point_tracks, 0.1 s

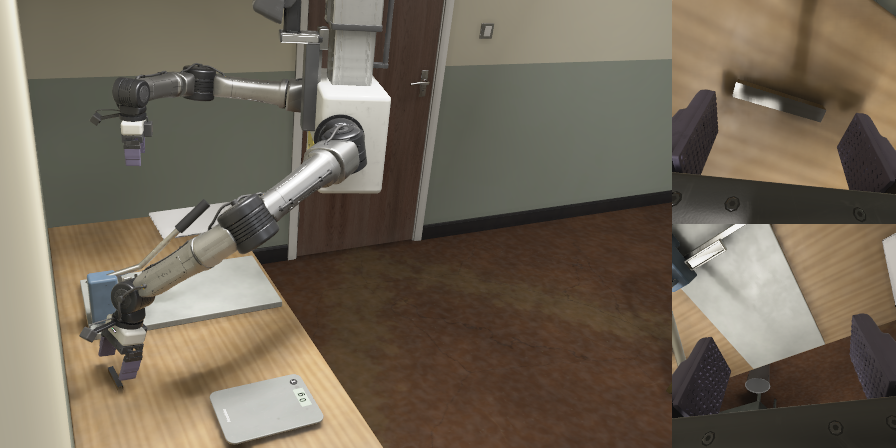R -546 -188 1807, -7 90 43, -15 -44 89, 94. L -502 318 1524, -29 92 26, -66 -39 64, 94. Base. Camera 1877, 7 -90 -43
0: (131.8, 111.1, 1.755)
1: (132.0, 161.3, 1.756)
2: (137.1, 146.9, 1.857)
10: (127.5, 314.8, 1.494)
11: (105.5, 348.5, 1.561)
12: (128.1, 374.3, 1.488)
base: (0.000, 0.000, 0.000)

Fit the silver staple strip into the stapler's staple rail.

0: (131.8, 111.1, 1.755)
1: (131.9, 161.3, 1.756)
2: (137.1, 146.8, 1.857)
10: (124.4, 313.5, 1.494)
11: (102.1, 349.8, 1.553)
12: (129.1, 371.0, 1.498)
